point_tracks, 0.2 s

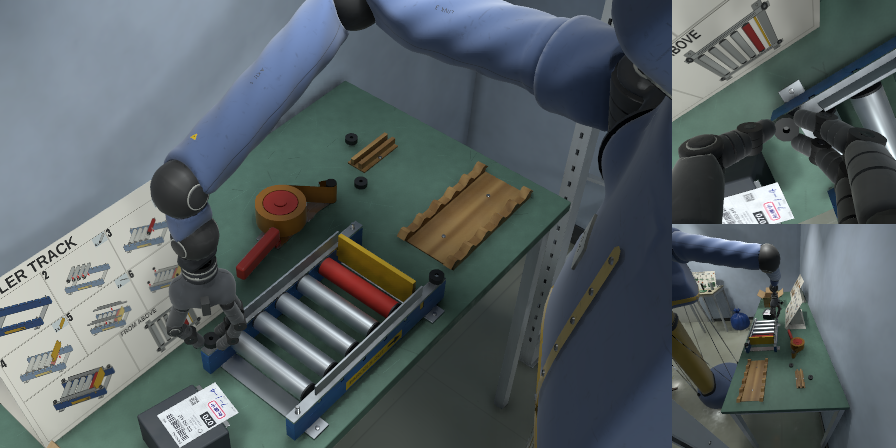R -225 201 1705, -1 69 72, 97 -16 16, 18, tips 0 -21 176, 15 20 177, -15 19 177. Base. Camera 1460, 1 -70 -72
0: (202.2, 292.8, 1.618)
1: (197.7, 337.7, 1.701)
2: (219.1, 333.8, 1.708)
3: (0.000, -0.021, 0.176)
4: (0.015, 0.020, 0.177)
5: (-0.015, 0.019, 0.177)
base: (0.000, 0.000, 0.000)

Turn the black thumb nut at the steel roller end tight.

0: (202.1, 292.4, 1.619)
1: (202.2, 334.3, 1.707)
2: (215.0, 336.5, 1.704)
3: (0.000, -0.009, 0.171)
4: (0.015, 0.011, 0.174)
5: (-0.015, 0.011, 0.174)
